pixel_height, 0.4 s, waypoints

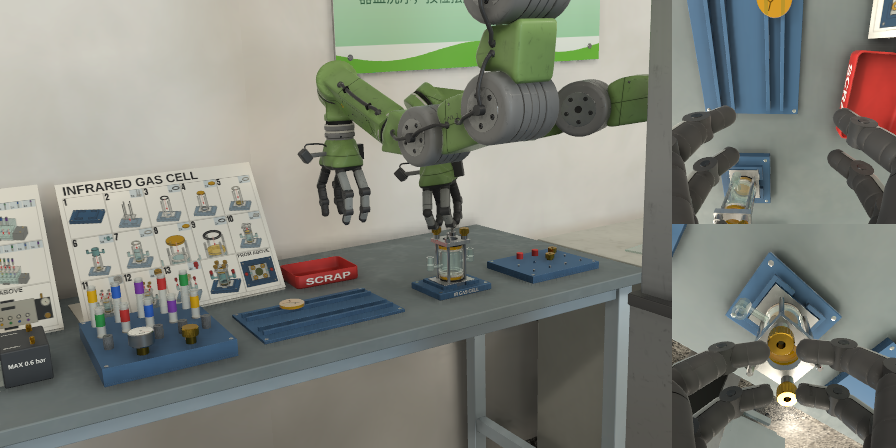R 209 337 1446, 13 99 -5, 37 0 93, 17, tips 18 -17 130, 18 16 131, -18 16 130, -18 -16 130. L 0 288 1420, 0 100 0, -45 0 89, 74, tips 19 45 146, 18 -45 147, -18 -45 146, -18 45 146. Base. Camera 467, -1 21 98, 100 5 0

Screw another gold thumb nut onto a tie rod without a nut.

R446226130500462500501t500500500i500500500m500500500r500501500 L343212179500500500501t500500500i500500500m500500500r500501500 B500500500
